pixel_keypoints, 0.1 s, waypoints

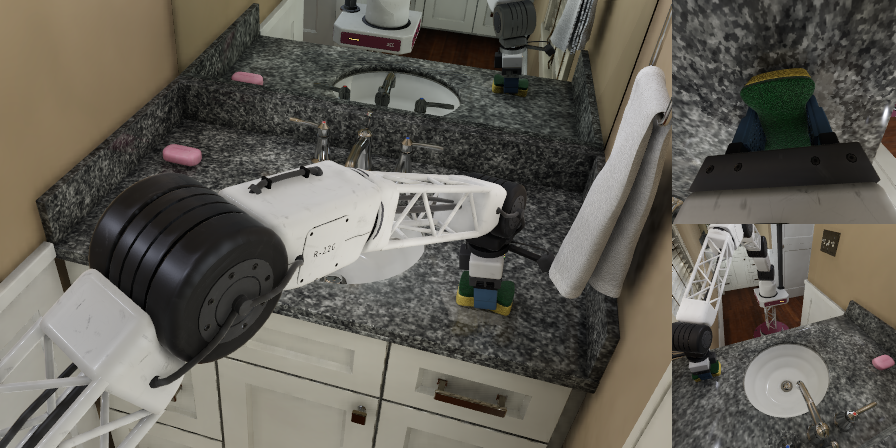R 272 122 1166, 11 81 57, -28 58 -77, 48. Camera 1730, 5 -79 -62

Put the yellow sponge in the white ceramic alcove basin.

R614522494618585493613620497
